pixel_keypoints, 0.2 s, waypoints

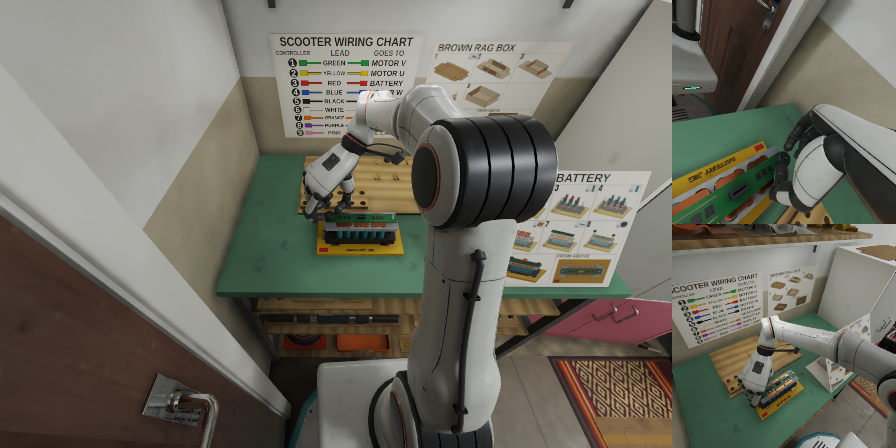R -18 -21 737, -2 66 75, -84 39 -37, 15, tips 24 41 154, 24 93 157, 9 62 105, -14 57 94, -30 55 85. Base. Camera 635, 0 -66 -75

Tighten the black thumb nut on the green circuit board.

R492437506496485502488492503t500499500i500499500m500500500r500500500l500500500 B500500500
